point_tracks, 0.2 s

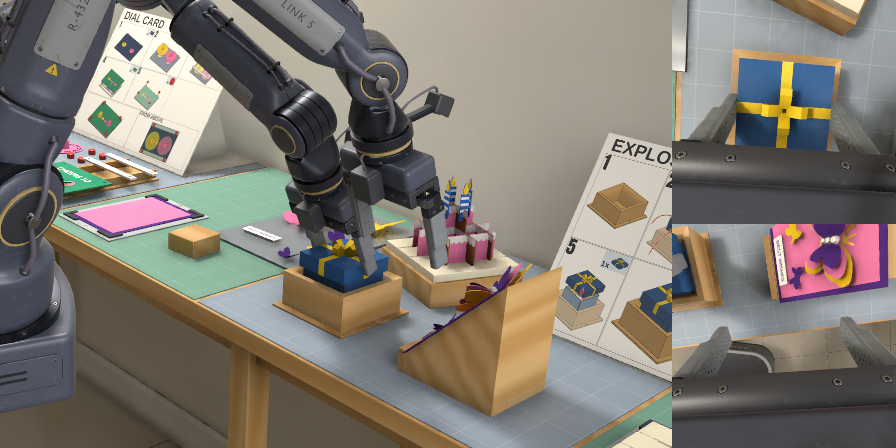R 77 19 1226, 18 83 52, 66 29 -69, 110. L 11 44 1468, 24 77 59, 71 28 -65, 88. Camera 613, 6 -94 -33
0: (384.3, 151.1, 1.163)
1: (362.4, 223.4, 1.271)
2: (440.1, 256.8, 1.181)
10: (321.6, 186.7, 1.398)
11: (370.3, 265.6, 1.433)
12: (316.1, 242.8, 1.504)

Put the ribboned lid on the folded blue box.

0: (384.5, 151.1, 1.163)
1: (362.6, 223.4, 1.271)
2: (440.3, 256.8, 1.181)
10: (321.7, 187.5, 1.398)
11: (374.0, 267.8, 1.429)
12: (312.9, 242.1, 1.508)
